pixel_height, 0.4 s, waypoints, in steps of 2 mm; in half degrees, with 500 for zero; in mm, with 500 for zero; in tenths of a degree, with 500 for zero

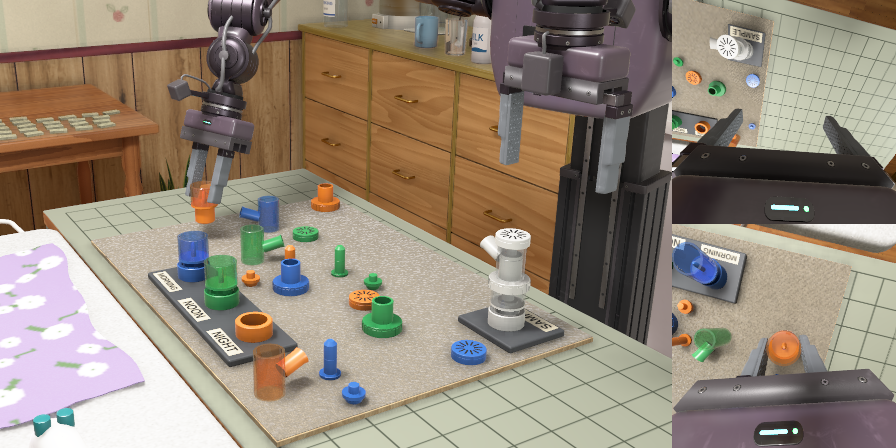R -201 427 1288, -22 94 -27, -76 1 65, 40. L 220 246 836, 0 100 0, 61 0 -79, 110. Base. Camera 1371, 0 35 94, 100 -1 0

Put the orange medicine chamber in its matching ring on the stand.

R219184502500500500496 L556165562500500500500 B500500500
